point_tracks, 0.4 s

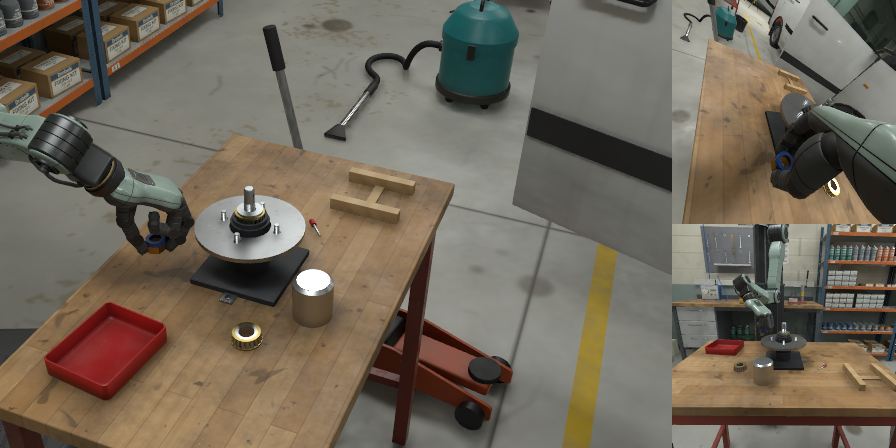R -302 29 1332, -4 81 59, 87 -26 41, 24, tips 19 34 148, 30 77 150, 8 77 150, -13 51 68. Base. Camera 898, 4 -81 -58
0: (147.0, 180.1, 1.261)
1: (141.7, 243.8, 1.323)
2: (166.9, 236.7, 1.341)
3: (0.019, 0.034, 0.148)
4: (0.030, 0.077, 0.150)
5: (0.008, 0.077, 0.150)
6: (-0.013, 0.051, 0.068)
base: (0.000, 0.000, 0.000)

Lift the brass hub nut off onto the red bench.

0: (145.7, 215.5, 1.293)
1: (144.5, 275.1, 1.357)
2: (160.8, 270.7, 1.368)
3: (0.021, 0.058, 0.141)
4: (0.029, 0.064, 0.146)
5: (0.007, 0.066, 0.145)
